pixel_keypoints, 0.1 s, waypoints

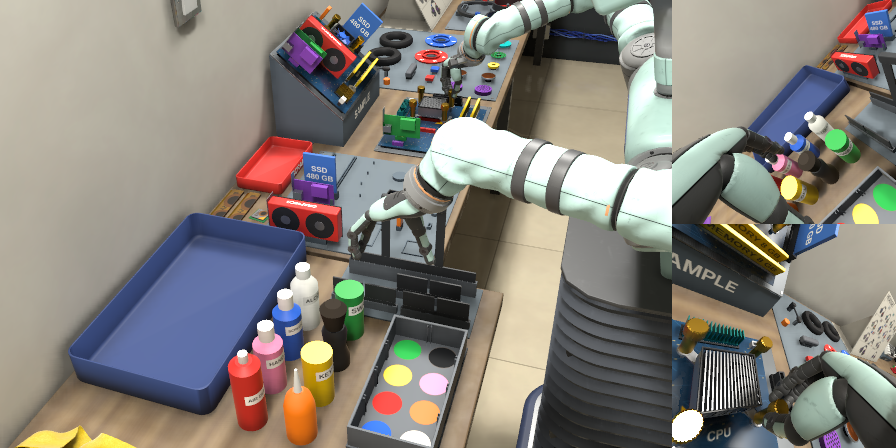R 284 -324 1766, 3 81 58, -40 -52 75, 10, tips 13 27 104, 19 49 105, 5 51 105. L 79 40 979, 9 82 57, 94 12 -33, 81, tips 13 10 103, 18 -89 104, 3 -90 105. Base. Camera 841, -4 -81 -58

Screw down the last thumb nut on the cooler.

R617233500614305502613299499t501511497i499494498m500495498 L553430499592549500522535500 B500500500
